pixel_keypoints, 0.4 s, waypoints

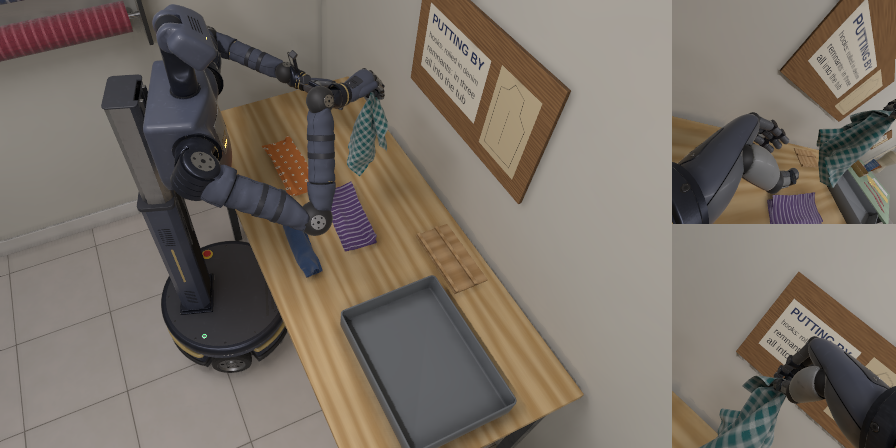R 103 -376 1527, 48 16 87, 58 -79 -18, 0, tips 16 39 125, 21 51 126, 4 48 126, -13 47 122, -27 49 109. L -8 -403 1791, 35 83 -44, -93 28 -23, 40, tips 15 -19 124, 21 -74 125, 4 -74 125, -13 -75 122, -28 -77 109. Base. Camera 1414, 1 -61 -79

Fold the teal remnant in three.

R507262485527291485531281484t504536481i497478489m501490494r500500500l500500500 L484282500489321501504316499t500500500i500500500m500500500r500500500l500500500 B500500500
